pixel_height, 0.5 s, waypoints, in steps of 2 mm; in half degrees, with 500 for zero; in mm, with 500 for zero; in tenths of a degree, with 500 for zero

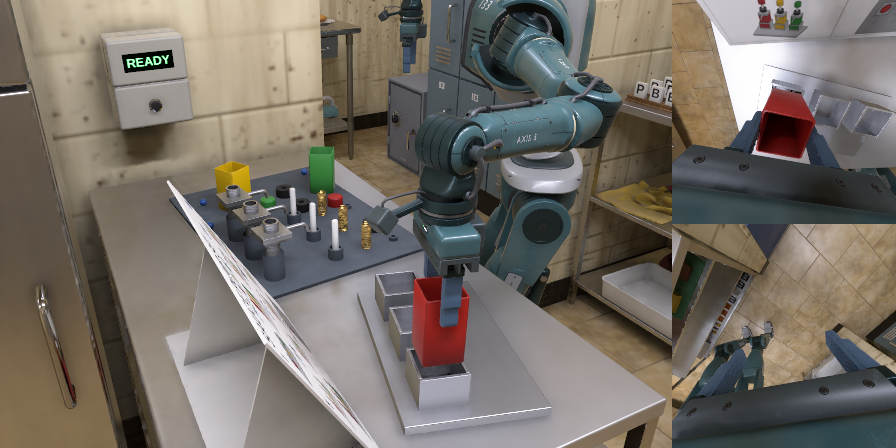R 207 387 1809, 0 100 0, 24 0 97, 110. L 122 435 642, 0 100 0, -16 0 99, 56. Base. Camera 1475, -1 45 89, 100 2 0

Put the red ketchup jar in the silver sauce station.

R408063544 L440310513500500500495 B500500500
